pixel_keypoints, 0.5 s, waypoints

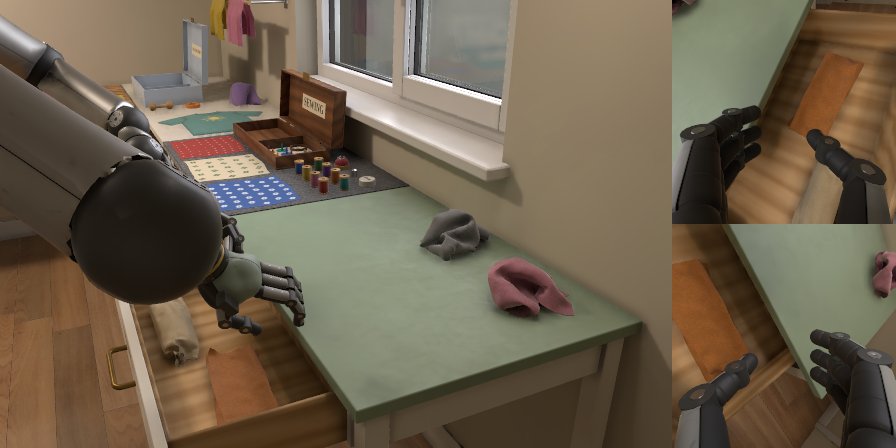R -94 140 921, 50 57 65, 85 -46 -25, 56, tips 0 -38 145, 23 36 146, 0 36 146, -23 36 146. L -215 66 1122, 59 81 4, -68 53 -51, 48, tips 0 34 145, 23 -33 147, 0 -32 146, -23 -32 146. Base. Camera 1327, -1 -92 -39

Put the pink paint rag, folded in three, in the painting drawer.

R463521554493582560531579524t500499500i500502500m500501500r500501500 L374457566397522515423507521t500499500i500503499m500501500r500501500 B500500500
